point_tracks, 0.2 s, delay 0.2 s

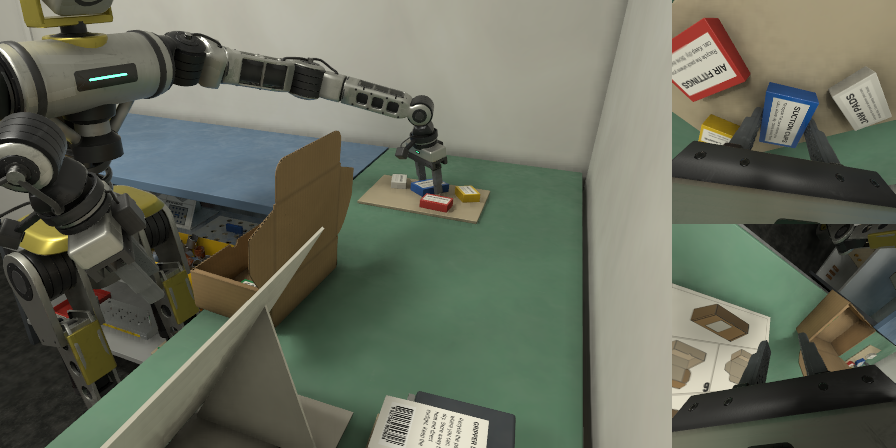R -233 69 626, 32 66 68, -39 -56 73, 40. L 250 -104 1328, 21 82 53, -45 -39 80, 57. Base. Camera 511, 0 -90 -44
0: (85.4, 213.3, 0.545)
1: (151.2, 294.3, 0.604)
2: (145.5, 263.6, 0.648)
10: (423.9, 142.8, 1.265)
11: (420.6, 179.2, 1.359)
12: (438.2, 188.8, 1.298)
base: (0.000, 0.000, 0.000)

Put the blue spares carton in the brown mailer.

0: (85.6, 213.1, 0.545)
1: (151.3, 294.2, 0.605)
2: (145.6, 263.5, 0.649)
10: (423.0, 135.7, 1.255)
11: (420.9, 173.5, 1.344)
12: (436.3, 181.8, 1.291)
